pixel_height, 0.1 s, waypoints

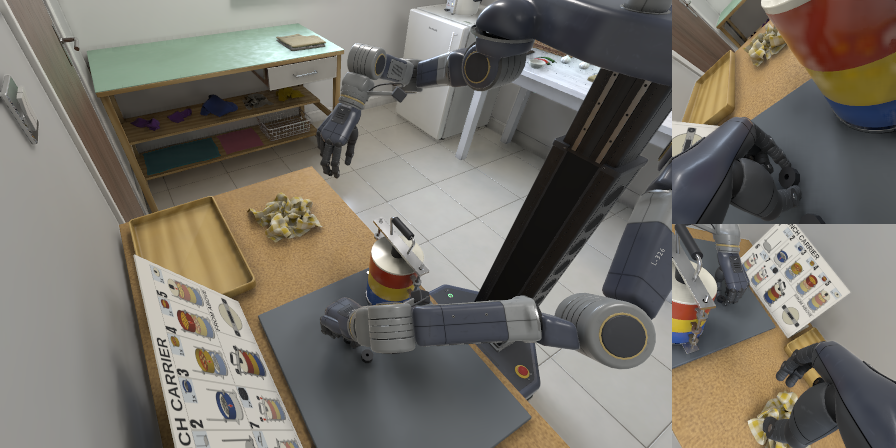R 21 480 708, 0 100 0, -57 0 -82, 44, tips 16 17 125, 24 76 126, 6 77 126, -10 40 66, -22 39 59. L 39 679 377, 0 100 0, 57 0 -82, 12, tips 15 -25 124, 16 -60 125, 6 -44 74, -10 -40 66, -21 -39 60. Base. Camera 707, 1 69 72, 100 -2 0

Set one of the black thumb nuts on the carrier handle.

R340165227500501499499t500500500i500500500m501500500l500500500 L347333029500500499488t501487497i502512496m500500495r500500495l501499495 B500500500
